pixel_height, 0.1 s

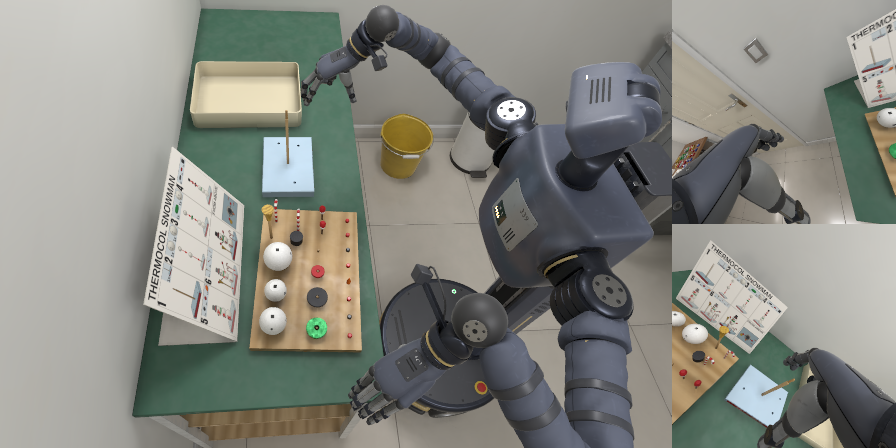R 40 734 847, 0 100 0, -99 0 -11, 96, tips 15 -12 123, 23 106 124, 6 106 125, -10 39 71, -22 39 61. L 138 741 170, 0 100 0, 88 0 48, 96, tips 15 12 123, 21 -106 124, 4 -106 125, -13 -107 122, -28 -104 102. Base. Camera 1090, 6 84 54, 100 -7 0

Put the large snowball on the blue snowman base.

R327101358t500500500i499500500m499500500r500501496l501500499 L384379349
